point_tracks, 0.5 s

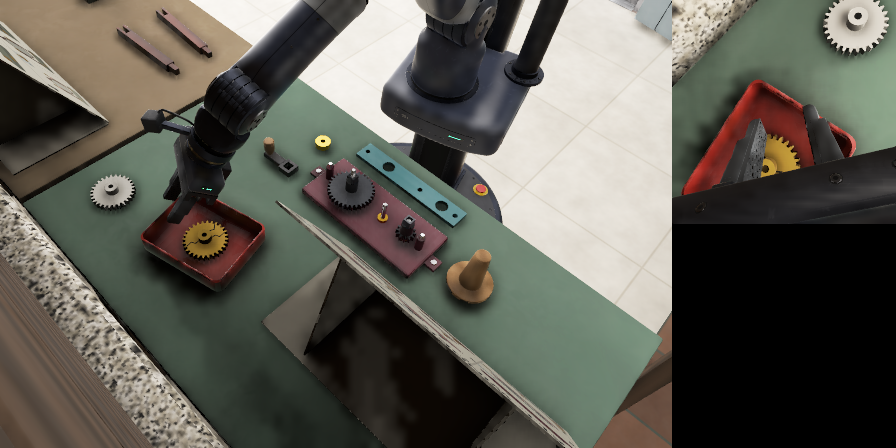R -257 -30 854, -56 60 58, -29 -79 54, 37. Base. Camera 761, 6 -58 -81
0: (204.3, 152.9, 0.784)
1: (175.2, 218.0, 0.838)
2: (170.6, 190.2, 0.869)
base: (0.000, 0.000, 0.000)

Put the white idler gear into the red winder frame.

0: (145.1, 128.4, 0.810)
1: (117.2, 189.4, 0.866)
2: (119.4, 162.8, 0.899)
